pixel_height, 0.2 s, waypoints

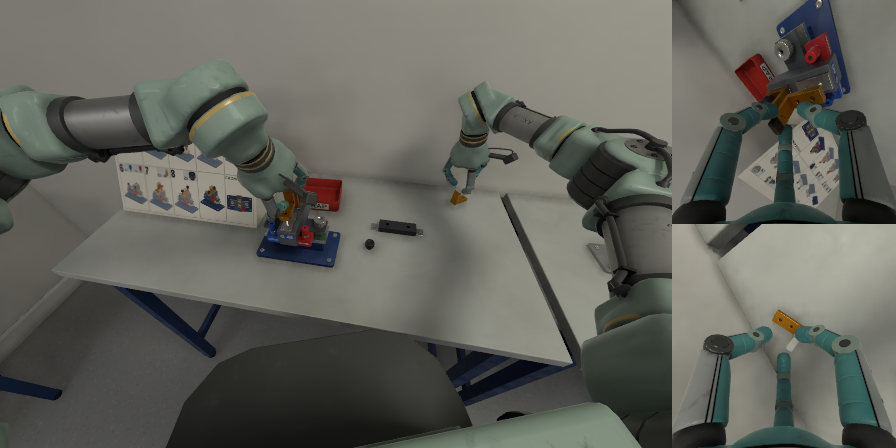R 371 432 572, 26 96 11, -88 28 -39, 32, tips 0 -24 147, 21 12 146, -21 12 146. L -99 303 378, 8 85 52, -13 53 -84, 24, tips 0 26 147, 16 -7 148, -16 -7 148. Base. Camera 503, 0 72 69, 100 0 0

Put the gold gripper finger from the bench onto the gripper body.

R460187055500499501500t500501500i499499500m500500500 L285190200500500500485t500500500i492501497m508501497 B500500500
